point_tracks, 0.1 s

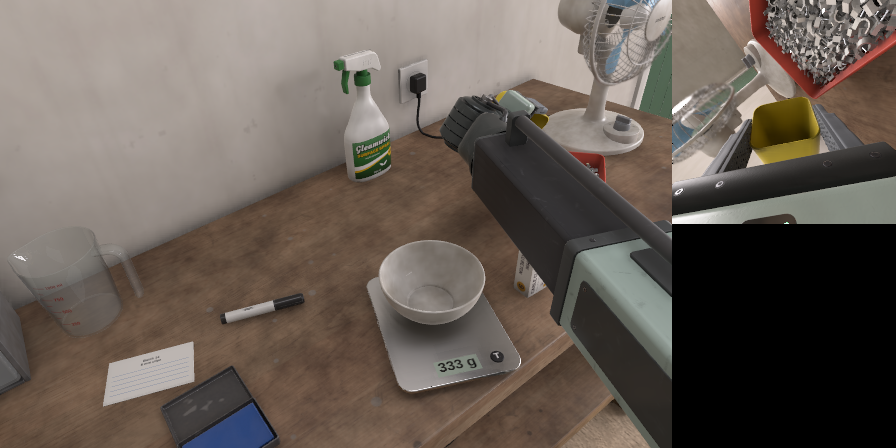R 343 -176 902, 60 -14 79, -48 73 49, 74. Camera 1462, -11 -79 -60
0: (500.7, 126.0, 0.807)
1: (540.2, 105.2, 0.879)
2: (505.9, 147.4, 0.925)

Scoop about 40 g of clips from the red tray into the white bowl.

0: (525.6, 129.1, 0.805)
1: (559.4, 120.0, 0.885)
2: (522.4, 145.0, 0.924)
